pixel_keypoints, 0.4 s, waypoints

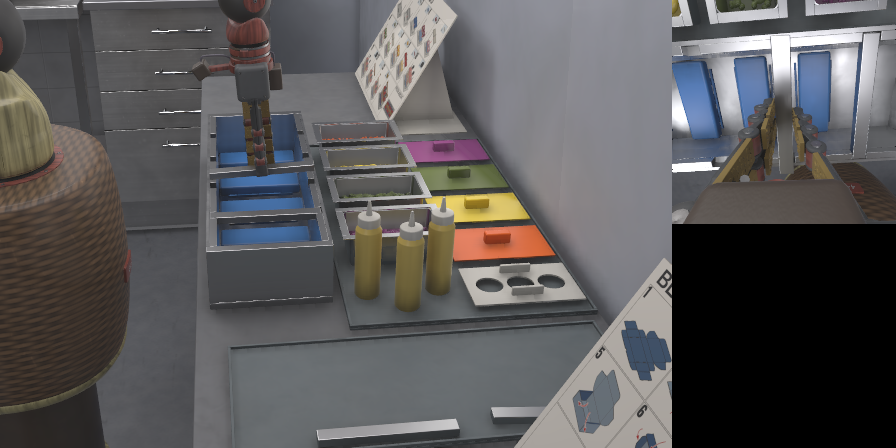R -126 -105 1487, 5 88 47, 10 47 -88, 19. Base. Camera 749, 1 -88 -47

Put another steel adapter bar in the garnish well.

R418309501424404498425415503 B500500500
